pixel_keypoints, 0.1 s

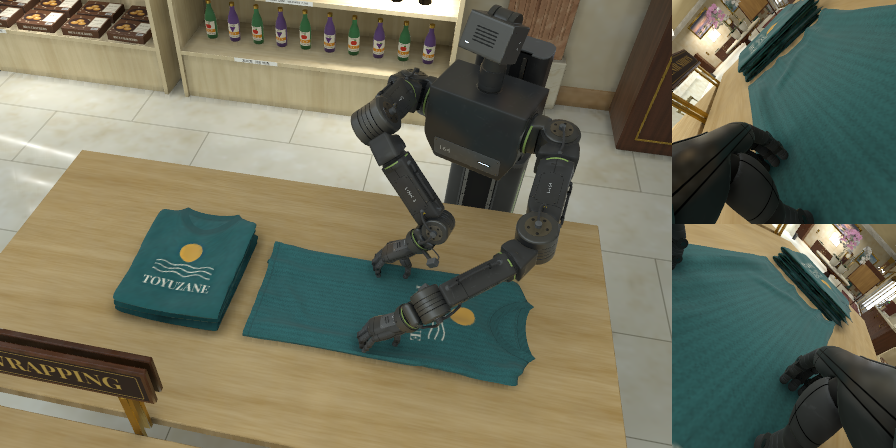R 146 130 1611, -1 70 71, -99 -9 7, 56, tips 13 5 104, 17 74 105, 3 74 105, -11 74 102, -23 76 91. L 105 278 1470, -1 70 71, 99 9 -7, 57, tips 13 -5 104, 18 -74 105, 3 -74 105, -10 -75 102, -23 -75 92. Base. Camera 2055, 1 -70 -71

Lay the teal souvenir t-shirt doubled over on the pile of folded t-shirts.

R559528502570577501538573502t500500500i500500500m500500500r500500500l500500500 L546630502559677502527673502t500500500i500499500m500501500r500500500l500500500 B500500500
